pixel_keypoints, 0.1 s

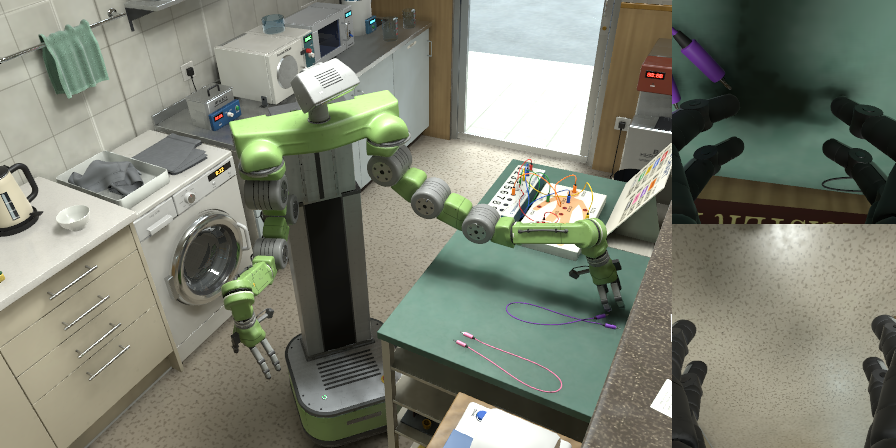R -230 387 1738, 12 80 60, 71 36 -61, 126, tips 18 -74 147, 18 74 147, -18 74 147, -18 -74 147. L 823 219 1782, 48 77 42, 24 -57 78, 65, tips 19 41 142, 18 -40 142, -18 -40 142, -18 40 142. Base. Camera 2111, -9 -81 -57

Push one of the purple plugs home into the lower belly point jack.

R412655500t500500500i500500500m500500500r500500500 L764560496774593494776618498t500496498i500503500m500502501r500497500
